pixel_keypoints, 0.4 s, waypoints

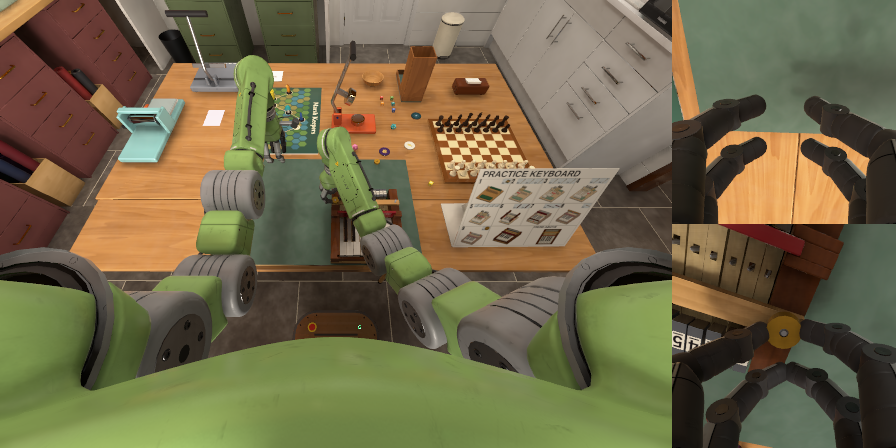R -8 -105 823, -2 43 90, -94 31 -16, 18, tips 18 -16 145, 18 17 146, -18 6 146, -18 -3 146. L -198 -237 759, -1 45 89, 0 89 -45, 27, tips 18 22 147, 18 -21 147, -18 -21 147, -18 22 147. Base. Head 0 63. Camera 1571, 0 -45 -89

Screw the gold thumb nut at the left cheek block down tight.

R497426500501455498494457502t501521490i500468483m500468479r500533478 L432350500440405497442385503t500500500i500500500m500501500r500501500 B500500500 E500499
